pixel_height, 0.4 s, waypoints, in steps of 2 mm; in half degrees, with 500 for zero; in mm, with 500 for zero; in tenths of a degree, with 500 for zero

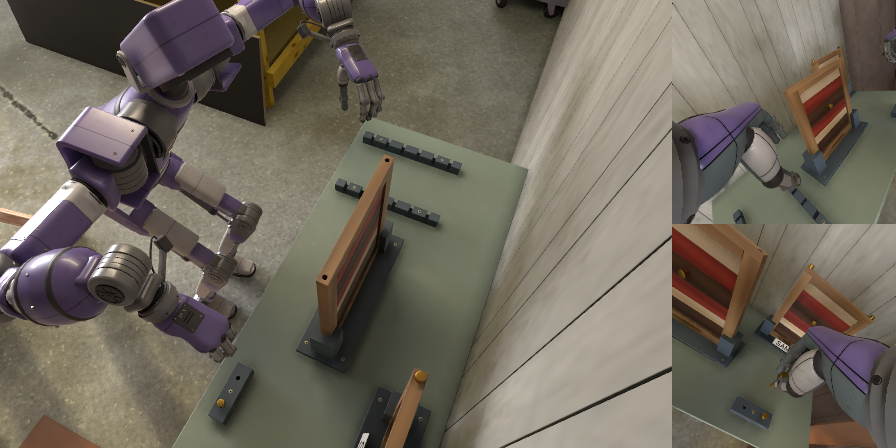R -211 814 274, 1 100 0, 91 -1 -42, 6, tips 15 39 124, 22 59 126, 3 60 126, -12 54 122. L 38 774 788, -1 92 -39, -58 31 76, 58, tips 15 -10 124, 21 -84 126, 4 -84 126, -13 -84 122. Base. Camera 1818, 0 85 53, 100 0 0

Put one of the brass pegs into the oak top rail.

R235278566500500500494t501520492i499487495m501492497 L354109522500500500501t500500500i500501500m500501500r500499500
